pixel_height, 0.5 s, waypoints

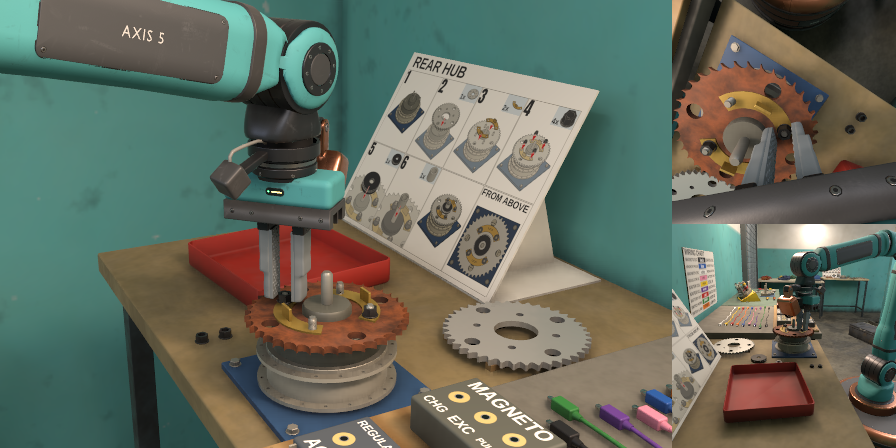R -50 332 783, 0 100 0, -95 0 32, 18. Base. Camera 438, 0 32 95, 100 0 0

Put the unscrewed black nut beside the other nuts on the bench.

R284285106500558500500 B500500500
